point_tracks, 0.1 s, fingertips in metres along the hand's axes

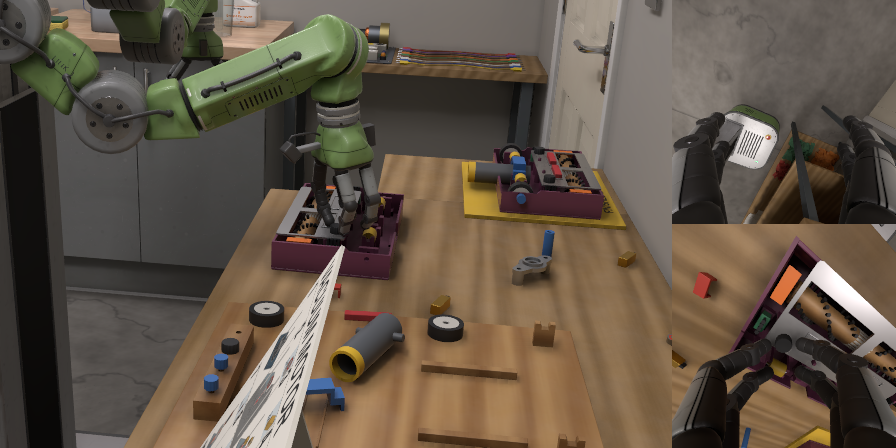R 16 -7 1336, 8 91 41, -48 -32 82, 26, tips 18 -21 146, 18 21 146, -18 20 146, -18 -21 146. L -285 -260 1927, -4 94 35, 95 -7 29, 126, tips 18 74 147, 18 -74 147, -18 -74 147, -18 74 147. Base. Camera 524, 4 -94 -35
0: (339.8, 140.3, 1.287)
1: (354.0, 223.2, 1.317)
2: (338.5, 213.1, 1.355)
3 thumb: (0.018, -0.021, 0.146)
4 index: (0.018, 0.021, 0.146)
5 middle: (-0.018, 0.020, 0.146)
6 ring: (-0.018, -0.021, 0.146)
10: (199.1, 42.5, 1.885)
11: (233.9, 98.8, 1.949)
12: (164.7, 100.6, 1.906)
13 thumb: (0.018, 0.074, 0.147)
14 index: (0.018, -0.074, 0.147)
15 middle: (-0.018, -0.074, 0.147)
16 ring: (-0.018, 0.074, 0.147)
base: (0.000, 0.000, 0.000)

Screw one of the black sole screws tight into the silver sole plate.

0: (339.7, 140.5, 1.288)
1: (355.7, 220.3, 1.330)
2: (329.4, 213.3, 1.354)
4 index: (0.018, 0.021, 0.147)
5 middle: (-0.018, 0.021, 0.146)
6 ring: (-0.018, -0.021, 0.147)
10: (199.2, 42.9, 1.886)
11: (233.9, 99.1, 1.949)
12: (164.8, 101.0, 1.907)
